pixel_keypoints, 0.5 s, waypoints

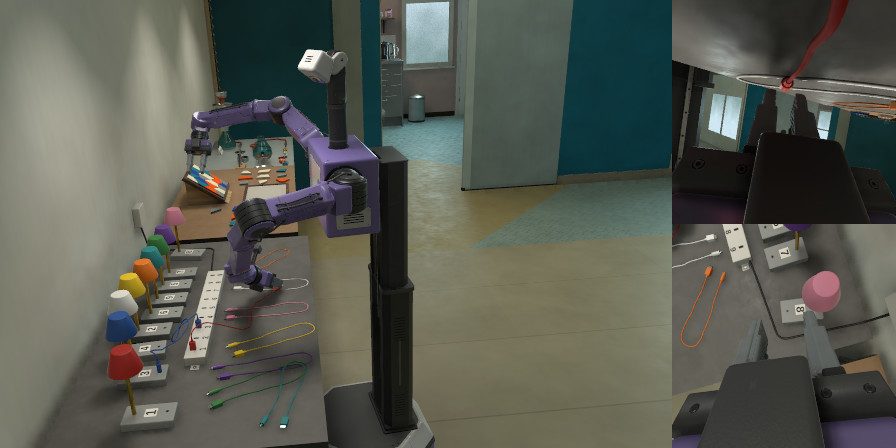R -546 -210 2299, -4 95 -32, -100 -2 5, 40. L -204 199 2023, 48 25 84, -83 -17 53, 18. Base. Camera 1757, -4 -93 -36

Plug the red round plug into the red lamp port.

R363377500 L419581503435588503444592503 B500500500
